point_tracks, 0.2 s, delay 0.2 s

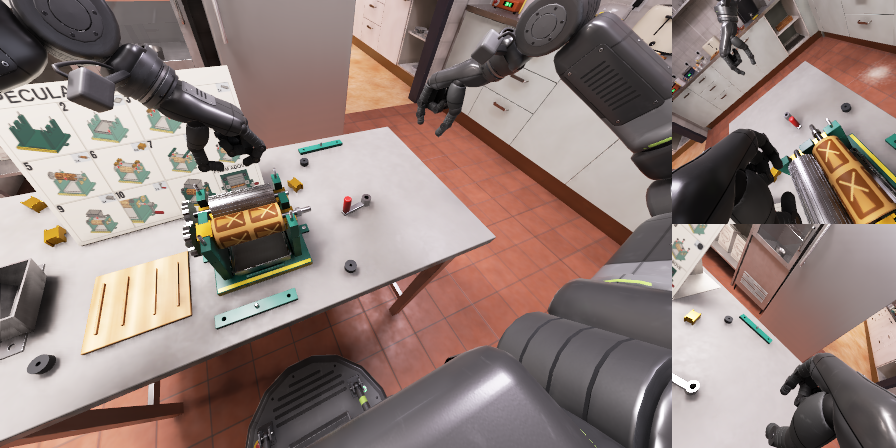R 210 -222 497, -6 60 80, -54 -69 48, 23, tips 15 20 125, 15 73 126, 6 44 74, -10 40 66, -21 40 59. L -180 -99 399, -8 61 79, -92 26 -29, 17, tips 17 -24 107, 17 -70 108, 6 -43 74, -10 -40 66, -21 -39 60. Base. Camera 1266, 6 -60 -80
0: (456.4, 59.1, 0.401)
1: (437.0, 127.8, 0.487)
2: (422.5, 118.4, 0.508)
3: (0.015, 0.020, 0.125)
4: (0.015, 0.073, 0.126)
5: (0.006, 0.044, 0.074)
6: (-0.010, 0.040, 0.066)
7: (-0.021, 0.040, 0.059)
10: (209.4, 96.4, 0.305)
11: (223.0, 169.5, 0.394)
12: (244.8, 165.6, 0.405)
13: (0.017, -0.024, 0.107)
14: (0.017, -0.070, 0.108)
15: (0.006, -0.043, 0.074)
16: (-0.010, -0.040, 0.066)
17: (-0.021, -0.039, 0.060)
base: (0.000, 0.000, 0.000)

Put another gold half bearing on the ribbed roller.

0: (456.3, 59.3, 0.402)
1: (440.8, 130.4, 0.482)
2: (419.0, 116.3, 0.513)
3: (0.015, 0.003, 0.126)
4: (0.014, 0.093, 0.126)
7: (-0.022, 0.040, 0.059)
10: (210.1, 96.6, 0.306)
11: (223.4, 169.5, 0.395)
12: (245.2, 165.6, 0.405)
17: (-0.021, -0.039, 0.059)
